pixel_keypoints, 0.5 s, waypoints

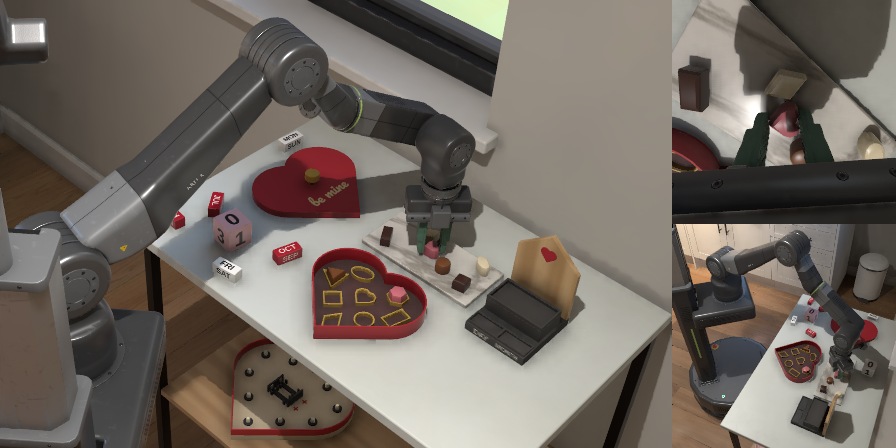R 171 37 2001, -6 75 65, 100 0 9, 28. Base. Camera 1360, 6 -75 -65

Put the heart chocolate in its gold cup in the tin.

R600422480581502480604502480 B500499500
